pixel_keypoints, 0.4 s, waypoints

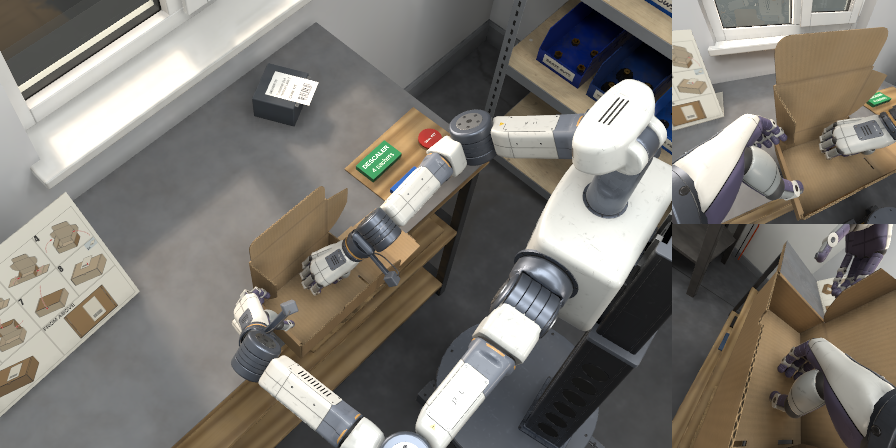R -23 134 1900, -15 35 93, -87 40 -29, 30, tips 16 24 124, 22 69 125, 4 70 125, -12 70 121, -27 72 109. L -123 176 1732, 42 9 90, 67 64 -37, 67, tips 15 -5 125, 20 -85 126, 3 -89 125, -12 -89 121, -27 -90 109. Base. Camera 2538, 1 -49 -87

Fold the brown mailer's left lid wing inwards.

R496567508495586507481595509t509505500i500500500m500500500r500500500l500499500 L410625496452640499425603496t500494500i501504500m501503500r500504500l500503500 B500500500
